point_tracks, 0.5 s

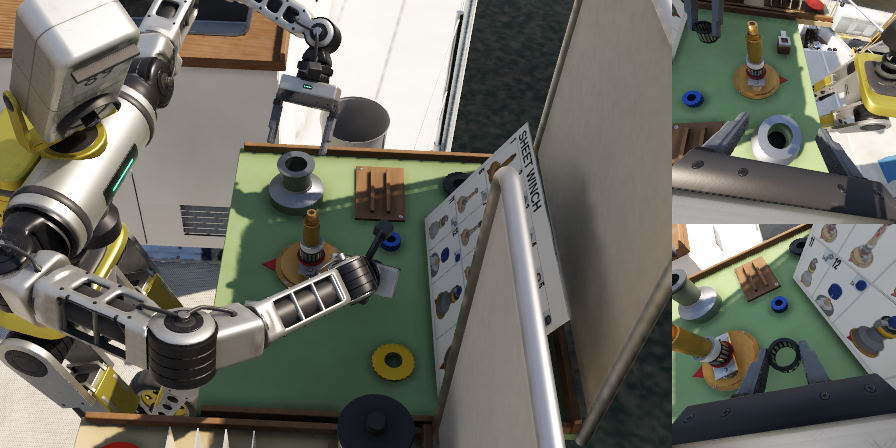R 63 81 1410, 20 -2 98, 95 24 -19, 41. L -74 -153 1546, -24 97 6, -95 -24 18, 92. Base. Camera 1184, 3 -67 -74
0: (360.1, 275.1, 1.292)
1: (354.8, 265.2, 1.415)
2: (388.3, 274.1, 1.404)
10: (311.1, 80.8, 1.539)
11: (268.7, 135.9, 1.556)
12: (324.5, 149.2, 1.536)
base: (0.000, 0.000, 0.000)

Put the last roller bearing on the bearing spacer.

0: (325.7, 218.3, 1.252)
1: (334.3, 215.9, 1.371)
2: (346.1, 218.9, 1.368)
